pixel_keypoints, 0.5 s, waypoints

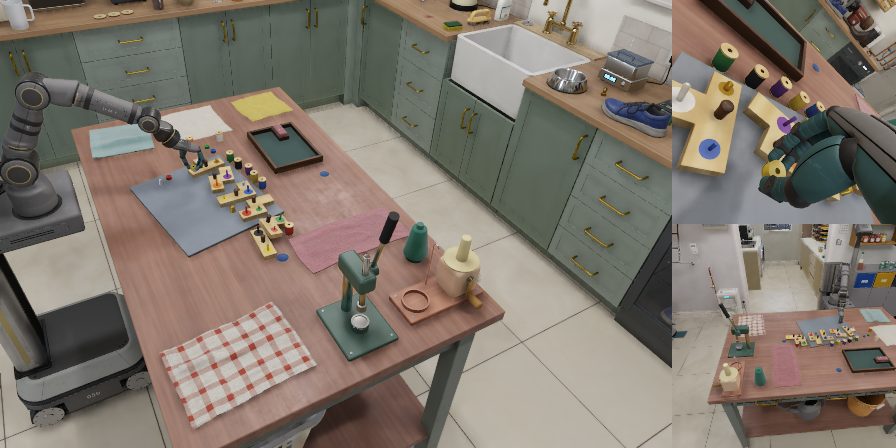R -481 -196 1747, -4 76 65, 98 -9 17, 14, tips 13 25 104, 19 51 105, 5 52 105. Base. Camera 1084, 4 -76 -65

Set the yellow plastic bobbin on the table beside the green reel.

R383331583384376580390375579t500506499i500498499m501497499 B500500500
